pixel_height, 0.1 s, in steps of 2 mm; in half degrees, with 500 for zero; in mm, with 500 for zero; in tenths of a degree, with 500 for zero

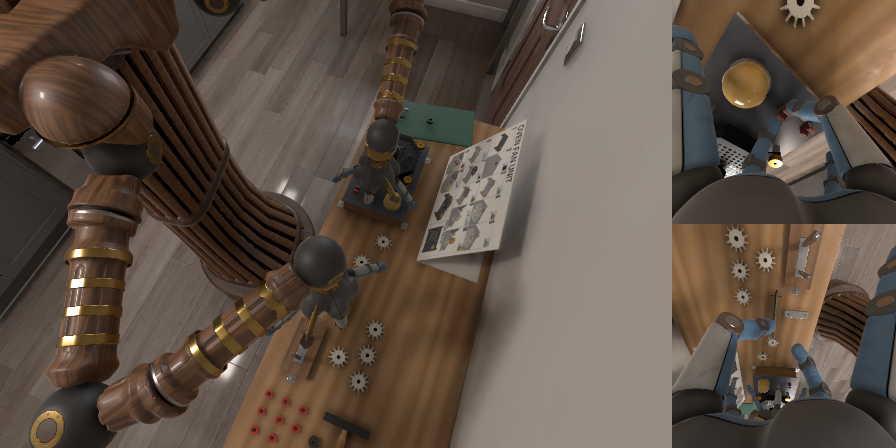R -34 801 168, 0 100 0, -49 0 87, 40, tips 0 -30 179, 144 0 159, 0 30 179, -146 0 157. L 101 972 541, 0 100 0, -38 0 -93, 16, tips 0 18 179, 134 0 168, 0 -17 180, -127 0 171. Base. Camera 1938, -2 91 41, 100 2 0

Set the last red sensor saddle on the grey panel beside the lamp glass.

R326298568500500500499t500500500i502500498m500500500r500500500 L372192482500500500485t500495497i501500499m500507496r500500500
